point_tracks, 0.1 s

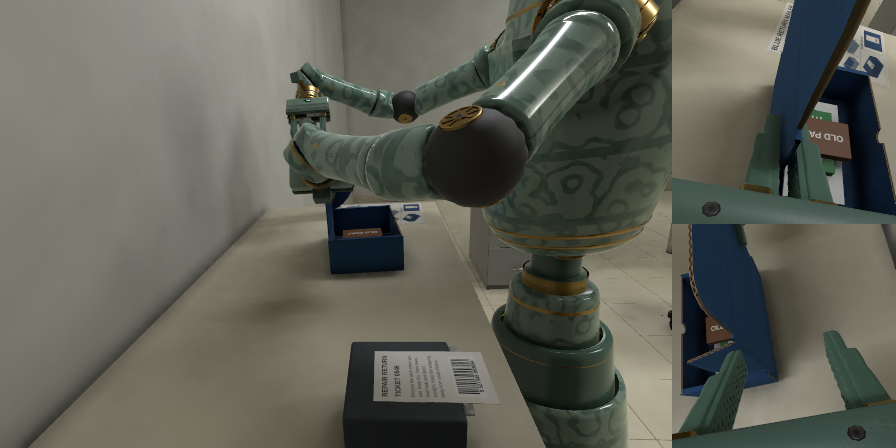R -70 -212 999, 3 89 -46, -100 6 5, 60. L -18 -64 813, 8 21 97, 100 -5 -7, 8. Base. Camera 349, -7 -95 -30
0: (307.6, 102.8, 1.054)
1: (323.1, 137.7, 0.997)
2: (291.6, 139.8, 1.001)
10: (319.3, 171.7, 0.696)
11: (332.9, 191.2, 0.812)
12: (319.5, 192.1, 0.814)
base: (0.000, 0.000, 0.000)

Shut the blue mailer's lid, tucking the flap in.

0: (302.3, 87.7, 1.000)
1: (319.0, 127.8, 0.957)
2: (286.3, 130.0, 0.962)
10: (319.4, 171.6, 0.695)
11: (331.0, 191.3, 0.811)
12: (321.3, 191.9, 0.813)
